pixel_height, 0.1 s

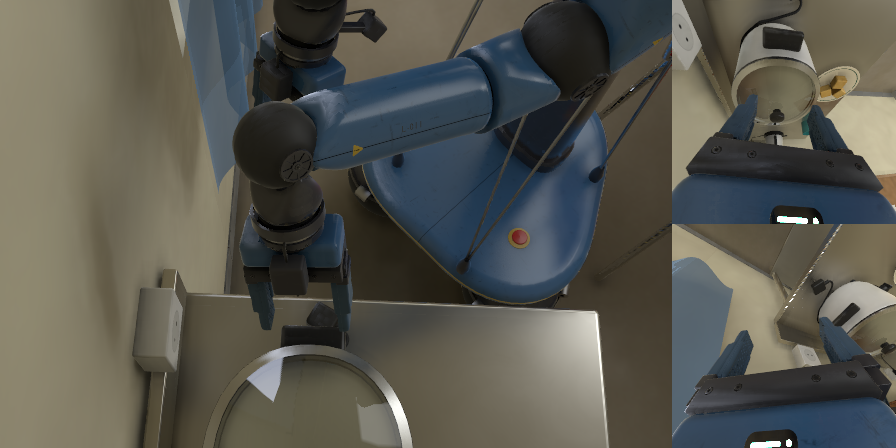R -18 900 475, -10 95 -31, 65 -17 -74, 94. L 1 860 239, 12 90 -43, 99 -16 -5, 71. Camera 1166, 4 93 37, 100 -4 0

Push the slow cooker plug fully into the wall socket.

R300109264498500496500 L300298303491485501500
